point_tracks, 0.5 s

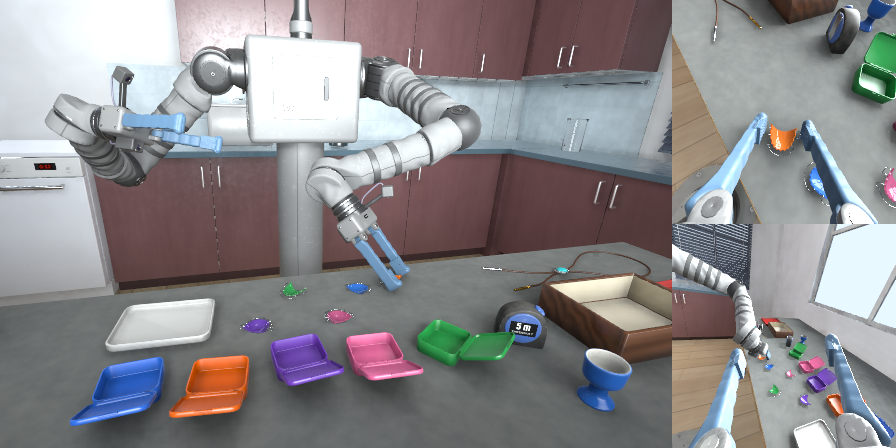R -251 -163 649, 98 14 -12, -12 -3 -99, 124. L 129 109 754, 59 81 -1, -41 29 -87, 54. Camera 366, 3 -95 -33
0: (138.1, 126.7, 0.664)
1: (215.8, 143.8, 0.721)
2: (175.9, 121.8, 0.578)
10: (362.1, 228.7, 0.755)
11: (390.7, 281.7, 0.722)
12: (399.8, 267.4, 0.786)

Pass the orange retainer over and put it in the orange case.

0: (142.8, 129.0, 0.647)
1: (217.9, 139.2, 0.680)
2: (186.6, 135.6, 0.579)
10: (362.9, 200.9, 0.717)
11: (383.4, 259.6, 0.689)
12: (391.3, 249.9, 0.752)
